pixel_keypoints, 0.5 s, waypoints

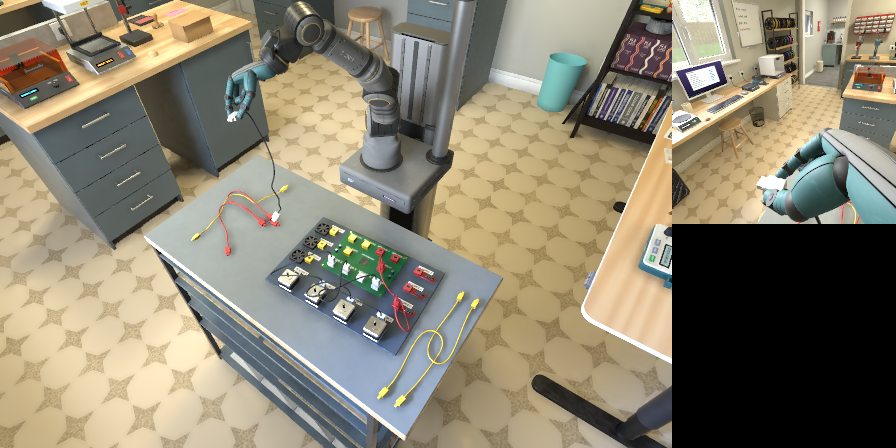R -203 -227 826, -23 97 5, -87 -23 44, 4, tips 13 29 104, 12 55 106, 5 37 53. Base. Camera 1758, -5 -68 -73

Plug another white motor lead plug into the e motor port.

R395306517387392519380390516t501509497i502490497m500500500 B500500500
